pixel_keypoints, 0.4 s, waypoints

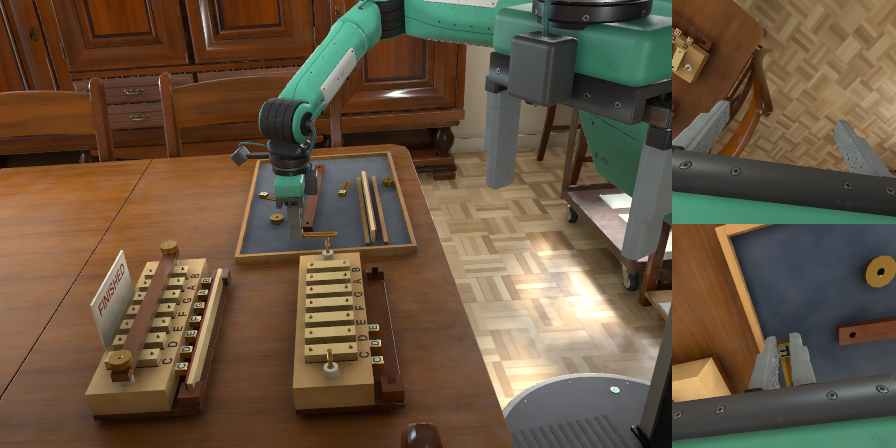R -73 11 1091, 5 87 48, 3 -49 87, 13. L 154 -16 404, 6 87 48, 48 40 -78, 110. Base. Camera 576, -6 -88 -48

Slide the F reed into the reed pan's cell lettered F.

R457363453464463460462456451 L750189499810523498659417499 B500500500
